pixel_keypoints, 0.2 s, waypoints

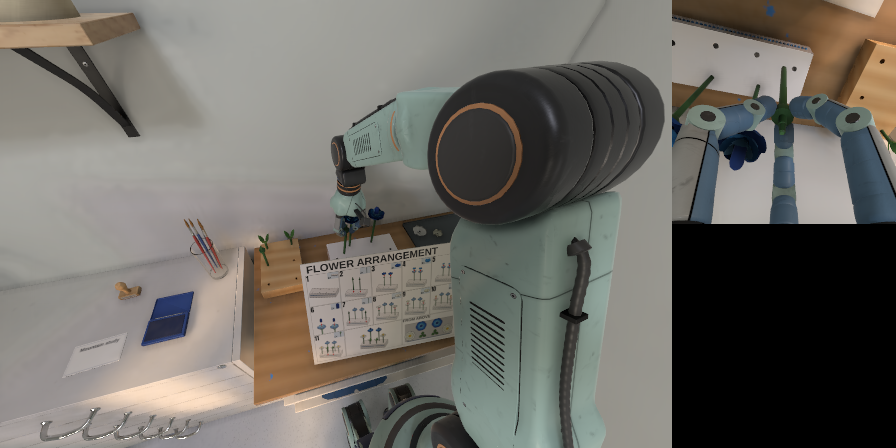R 30 15 668, -1 68 73, -100 -7 5, 13, tips 0 -16 146, 12 7 146, -12 7 146. Base. Camera 1509, 0 -69 -72

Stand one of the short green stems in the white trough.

R530459497529507497522505497t500508496i489494494m511494494
